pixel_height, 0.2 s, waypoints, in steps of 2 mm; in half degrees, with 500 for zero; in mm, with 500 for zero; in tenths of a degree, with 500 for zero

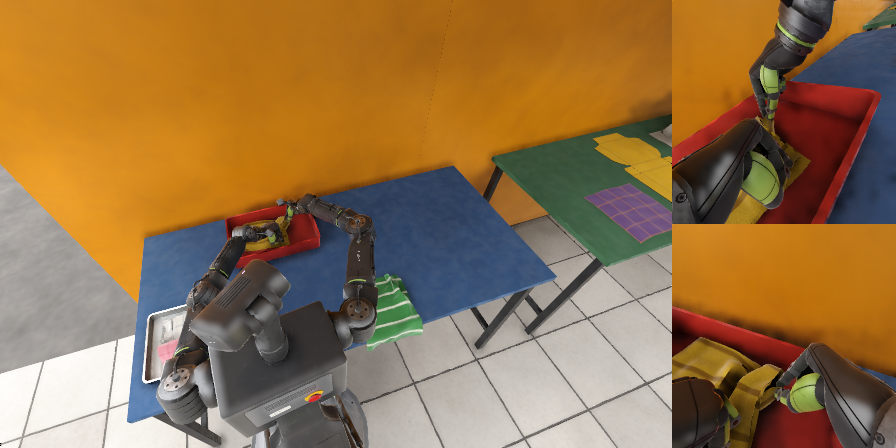R -235 1056 983, -37 92 -8, -22 0 98, 0, tips 13 39 125, 16 52 126, 6 45 63, -10 42 56, -22 42 51. L -255 1088 883, 38 92 2, -23 12 -97, 0, tips 21 -44 80, 17 -46 124, 6 -43 75, -10 -41 66, -22 -39 60. Base. Camera 1909, -1 74 67, 100 2 0

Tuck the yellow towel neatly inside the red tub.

R287218426500500500501t502512496i502488496m500499501r500500500l501499501 L281240409t500500500i500498501m500500501r500500500l500500500 B500500500
